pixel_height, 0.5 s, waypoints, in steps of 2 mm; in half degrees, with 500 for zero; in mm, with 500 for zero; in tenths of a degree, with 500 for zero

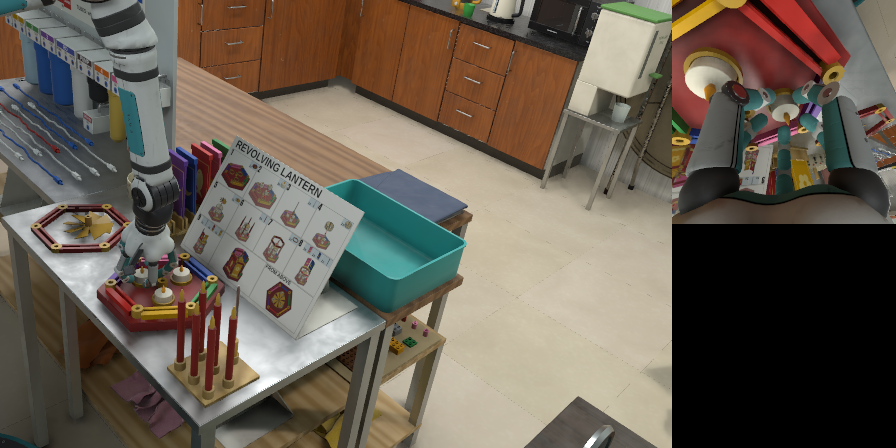R -295 860 1176, -16 95 26, -45 -31 84, 44, tips 0 -30 147, 29 -10 147, 18 24 146, -17 24 147, -29 -9 147. Base. Camera 1715, 7 50 86, 99 -14 0

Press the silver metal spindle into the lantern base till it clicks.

R144263438500499499488t500508500i493502500m496495500r504494500l507502500
